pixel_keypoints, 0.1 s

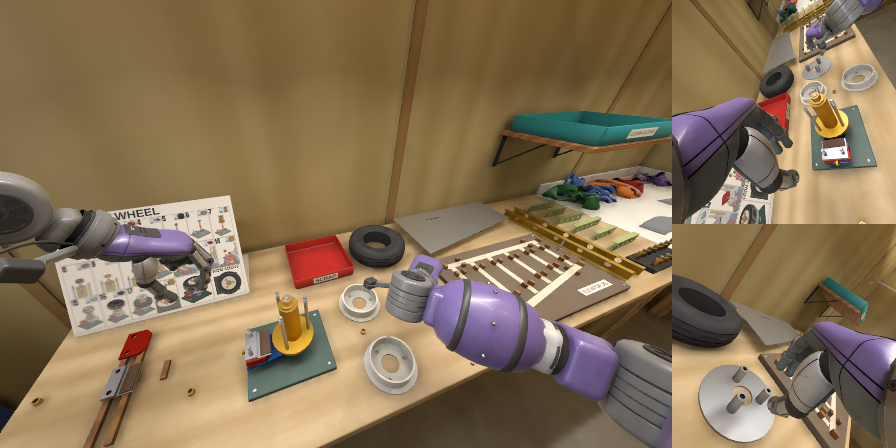R 219 152 584, 28 59 76, 50 -77 40, 36, tips 15 21 124, 23 73 125, 7 72 125, -10 40 66. L -261 112 390, 1 84 54, -72 38 -58, 30, tips 15 -25 124, 24 -70 125, 6 -70 125, -10 -40 66. Base. Head 1 33. Camera 1372, 0 -84 -54

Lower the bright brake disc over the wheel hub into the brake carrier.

R574555550573595549581574533t500500500i500500500m500500500r500500499 L320510501332608496367582504t500500500i500500500m500500500r500500500 B500500500 E501499
